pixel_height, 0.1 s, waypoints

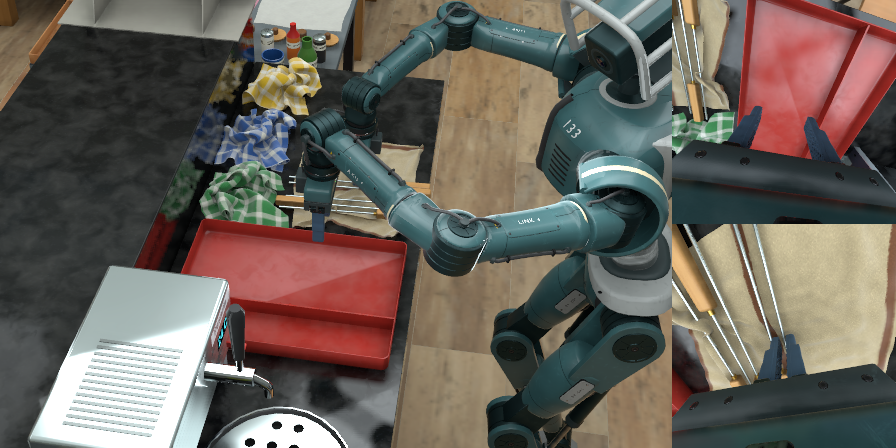R 61 1335 1623, 0 100 0, 13 0 99, 8. L -13 1216 1348, -1 100 0, -15 0 -99, 60. Base. Camera 1359, 1 67 74, 100 -1 0

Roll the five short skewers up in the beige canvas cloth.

R357178019500500500501 L320221144 B500500500
